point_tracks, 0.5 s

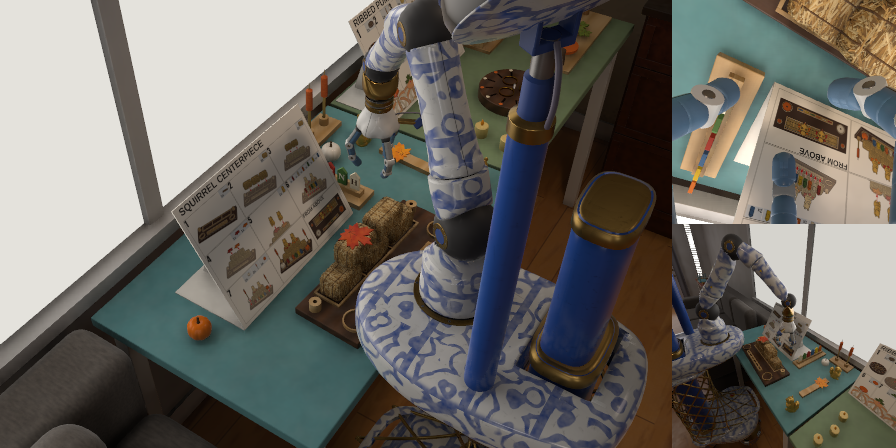R 90 -139 1782, 0 73 69, -59 55 -59, 64, tips 0 -40 146, 34 20 147, -35 20 146. Base. Camera 1320, -1 -72 -70
0: (377.5, 116.5, 1.700)
1: (385.9, 151.3, 1.807)
2: (364.5, 170.3, 1.757)
3: (0.000, -0.040, 0.146)
4: (0.034, 0.020, 0.147)
5: (-0.035, 0.020, 0.146)
base: (0.000, 0.000, 0.000)

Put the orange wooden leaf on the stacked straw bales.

0: (391.1, 86.6, 1.788)
1: (399.6, 121.4, 1.894)
2: (377.0, 137.8, 1.849)
5: (-0.035, 0.020, 0.147)
